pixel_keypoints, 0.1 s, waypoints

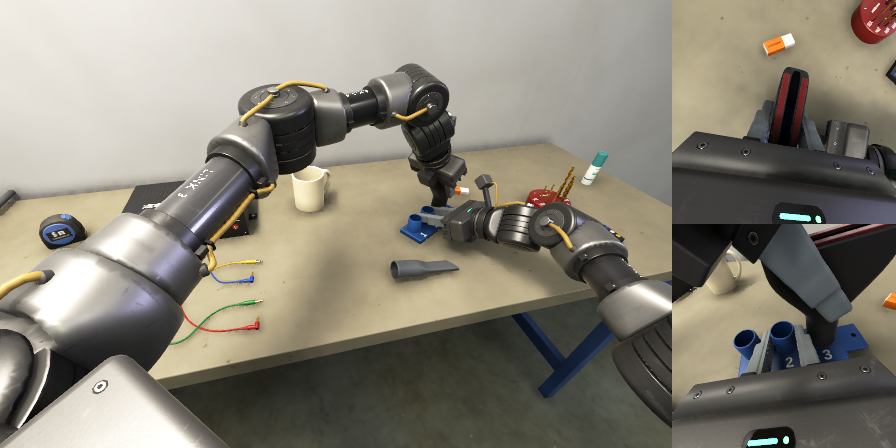R 221 -23 728, -60 -15 79, 76 -41 50, 30. L 254 -85 724, 42 42 80, 66 47 -59, 33. Camera 471, 0 -78 -63

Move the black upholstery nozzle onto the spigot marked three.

R639494500583492498598478505 L597402501619455492592437510
